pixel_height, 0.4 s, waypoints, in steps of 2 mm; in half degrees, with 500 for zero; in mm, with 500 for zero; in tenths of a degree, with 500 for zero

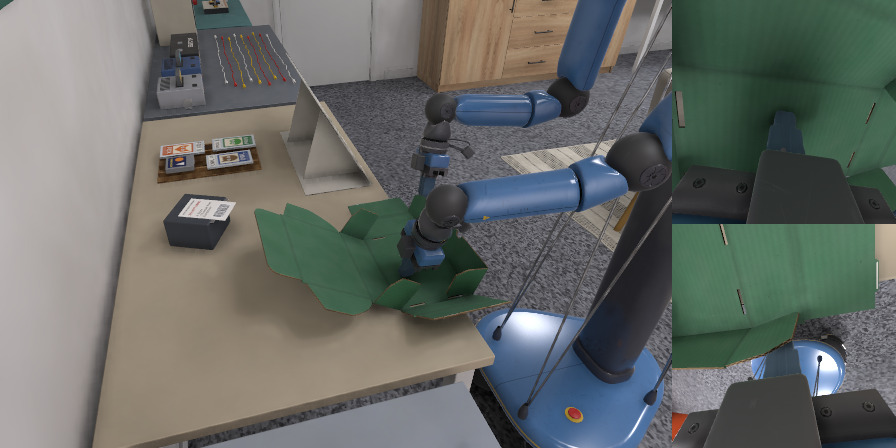R 211 646 992, -13 94 -30, -26 26 93, 0. L 142 675 765, -22 93 29, -24 -34 91, 0. Base. Camera 1492, -1 58 81, 100 1 0

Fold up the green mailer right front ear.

R409199434499499498501 L406274401499500500501 B500500500
